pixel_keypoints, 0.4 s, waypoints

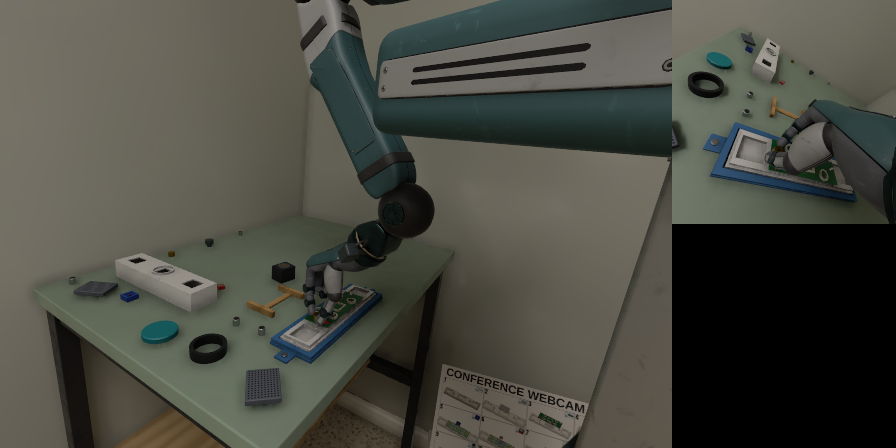R -32 149 573, -21 96 18, -64 -27 72, 7, tips 21 31 124, 16 60 125, 7 44 70. Base. Camera 1133, 8 -96 -26

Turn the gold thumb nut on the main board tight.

R481554394486632509474630478t495503500i500499500m499500502 B500500500
